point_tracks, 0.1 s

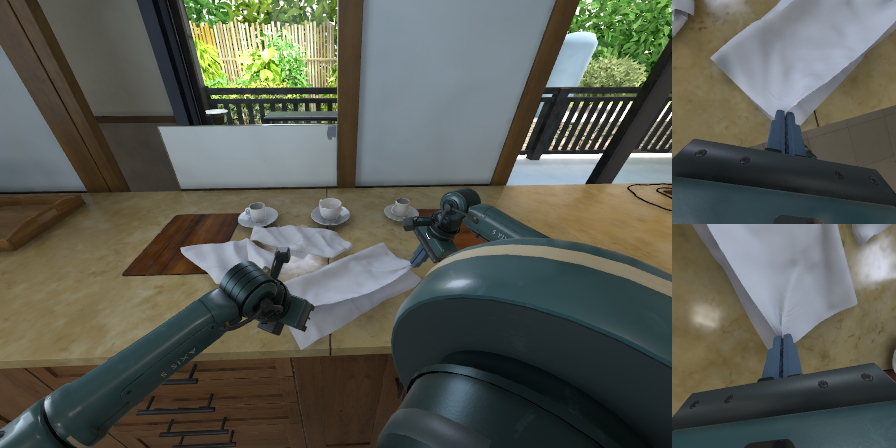R 215 102 687, -23 69 69, -28 -72 63, 2. L -81 196 540, 20 50 85, 91 22 -34, 2. Head -47 34. Camera 527, 0 -83 -55
0: (438.0, 231.4, 0.604)
1: (417.2, 264.6, 0.680)
2: (413.4, 257.9, 0.694)
10: (273.4, 303.1, 0.438)
11: (300.7, 318.2, 0.536)
12: (291.8, 314.6, 0.543)
head: (-0.825, 0.587)

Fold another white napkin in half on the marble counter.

0: (438.3, 232.1, 0.603)
1: (417.4, 265.0, 0.680)
2: (413.8, 258.9, 0.692)
10: (273.6, 304.0, 0.438)
11: (300.6, 318.7, 0.536)
12: (292.4, 315.4, 0.543)
